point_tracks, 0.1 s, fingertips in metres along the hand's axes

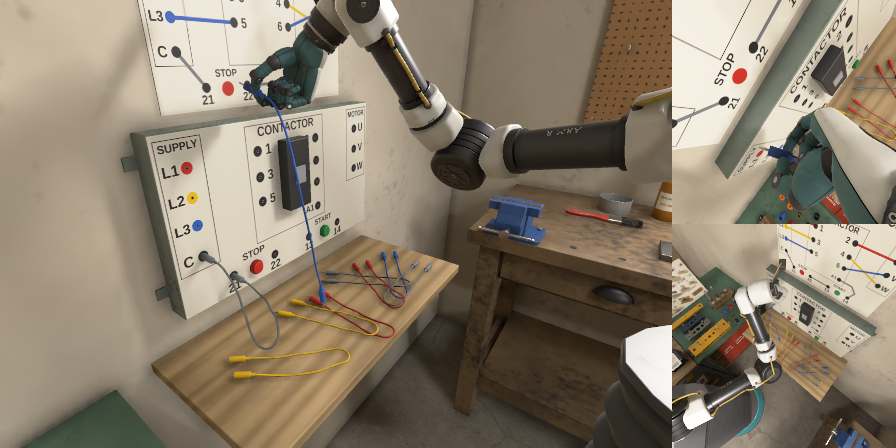R -142 -215 605, -83 54 -16, 2 31 95, 0, tips 19 38 105, 18 60 106, 6 45 63, -10 42 56, -22 41 51. Base. Camera 549, -2 -91 -41
0: (310.3, 60.7, 0.624)
1: (248.7, 90.3, 0.595)
2: (251.6, 98.0, 0.614)
3 thumb: (0.019, 0.038, 0.105)
4 index: (0.018, 0.060, 0.106)
5 middle: (0.006, 0.045, 0.063)
6 ring: (-0.010, 0.042, 0.056)
7 little: (-0.022, 0.041, 0.051)
base: (0.000, 0.000, 0.000)

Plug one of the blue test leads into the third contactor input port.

0: (310.4, 60.8, 0.624)
1: (248.8, 90.3, 0.595)
2: (251.6, 98.1, 0.614)
3 thumb: (0.019, 0.050, 0.098)
4 index: (0.021, 0.048, 0.100)
